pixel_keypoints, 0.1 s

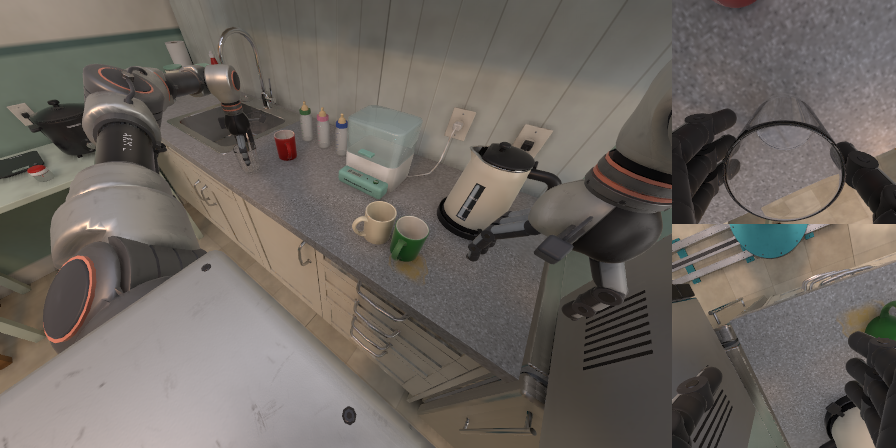R 265 70 315, 0 68 73, -59 -59 55, 103, tips 0 -62 145, 23 60 147, 0 59 146, -23 60 147. L -327 -259 824, 0 68 74, 27 71 -65, 80, tips 0 51 145, 23 -47 147, 0 -47 147, -23 -47 147. Base. Camera 498, 0 -68 -73

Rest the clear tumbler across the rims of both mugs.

R758482500739627496644529504t500500500i500500500m500500500r500500500 L400344500411401509411386491t500492500i500510500m500510500r500510500 B500500500
